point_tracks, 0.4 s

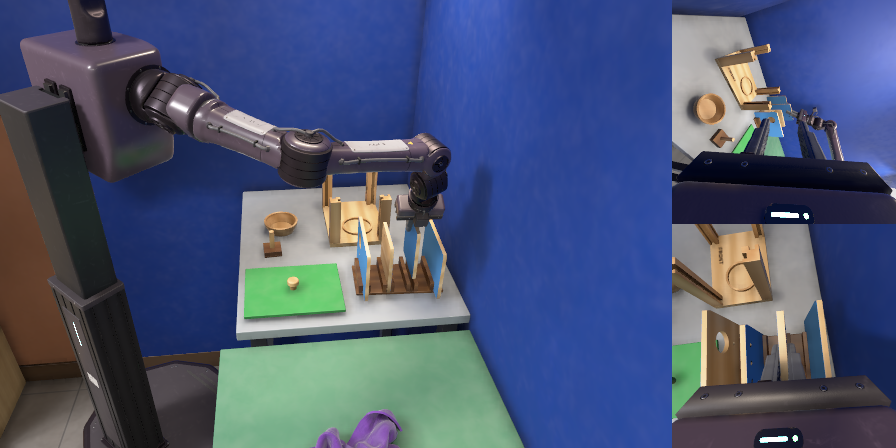R 196 5 1351, -5 48 88, 100 -3 7, 9. L -293 -274 1478, 94 34 5, 27 -64 -72, 40. Base. Camera 1766, 2 -84 -55
0: (420.3, 201.0, 1.245)
1: (406.0, 225.3, 1.350)
2: (417.1, 224.9, 1.352)
10: (189.5, 110.4, 1.472)
11: (231.7, 116.9, 1.456)
12: (229.0, 133.5, 1.499)
base: (0.000, 0.000, 0.000)

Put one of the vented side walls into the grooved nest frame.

0: (414.4, 155.7, 1.215)
1: (404.9, 183.9, 1.321)
2: (413.0, 184.2, 1.320)
10: (189.3, 110.4, 1.472)
11: (231.5, 116.8, 1.456)
12: (228.8, 133.5, 1.499)
